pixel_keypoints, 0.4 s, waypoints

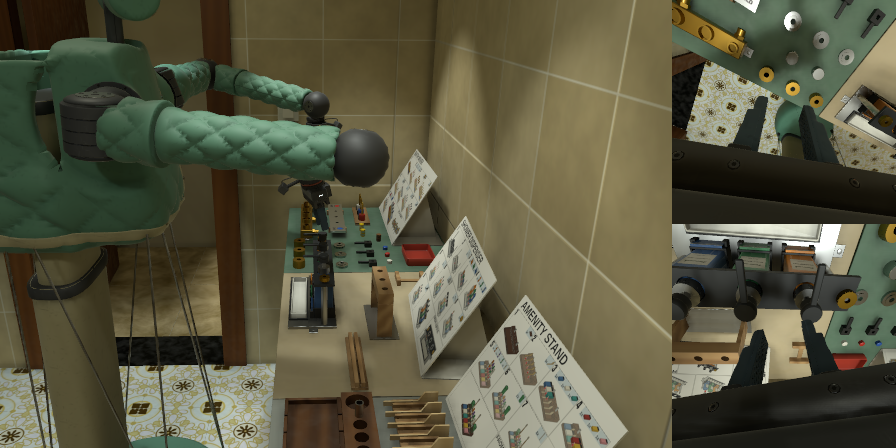R -40 -2 1707, 21 89 42, -33 -34 88, 37. L -67 -199 2014, -1 94 35, 32 34 -88, 35. Base. Camera 835, 1 -94 -35

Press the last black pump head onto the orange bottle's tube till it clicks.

R478444409488512408482502411 L480361499482415499477409499 B500500500
